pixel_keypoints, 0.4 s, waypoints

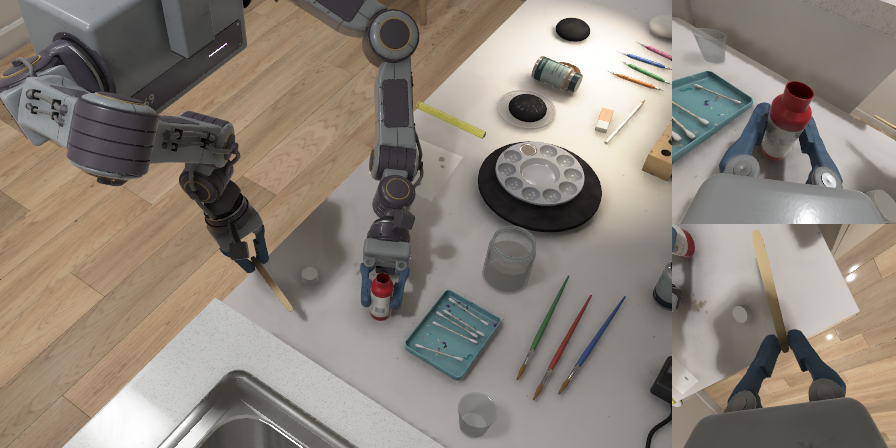R -128 55 1216, 31 69 65, -81 55 -20, 9. L 69 114 1194, -14 87 -47, -99 -11 10, 28. Base. Camera 1025, 0 -65 -76

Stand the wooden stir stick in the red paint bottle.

R399469459444531467430542474 L552507500538608499551611501 B500500500
